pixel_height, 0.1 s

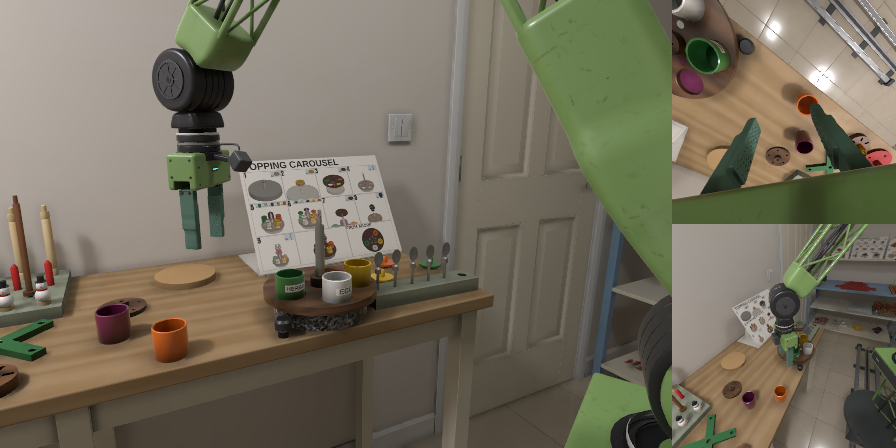R -210 190 697, 0 100 0, -22 0 -97, 66. Base. Camera 376, 0 23 97, 100 0 0

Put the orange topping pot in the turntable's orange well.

R181263150500500501500 B500500500
